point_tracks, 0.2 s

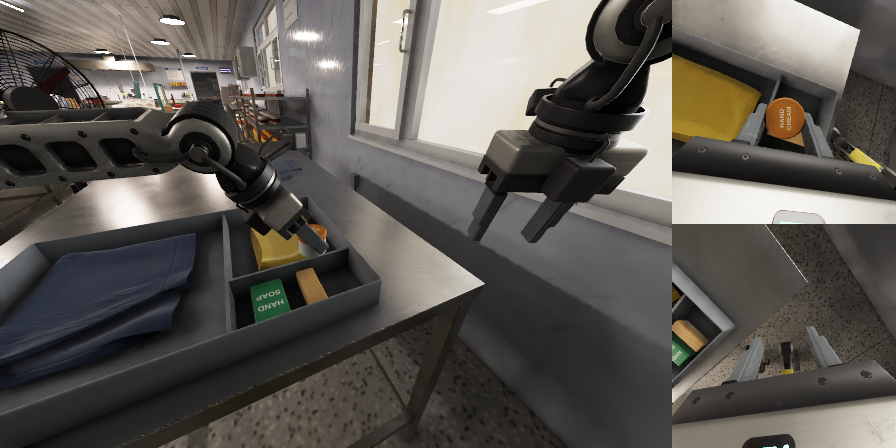R 221 9 293, 1 75 67, 100 3 -5, 60. L -41 23 383, 48 56 68, 54 43 -73, 48. Base. Head 10 30. Camera 326, 0 -87 -50
0: (566.0, 137.8, 0.213)
1: (472.2, 228.5, 0.295)
2: (535.7, 230.6, 0.291)
10: (261.7, 190.3, 0.301)
11: (320.5, 246.4, 0.358)
12: (302.3, 227.7, 0.407)
base: (0.000, 0.000, 0.000)
head: (0.175, 0.525)

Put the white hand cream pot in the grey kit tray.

0: (566.0, 138.1, 0.213)
1: (472.2, 228.7, 0.295)
2: (535.6, 230.8, 0.291)
10: (276.3, 194.0, 0.303)
11: (331.9, 250.3, 0.358)
12: (315.3, 231.5, 0.406)
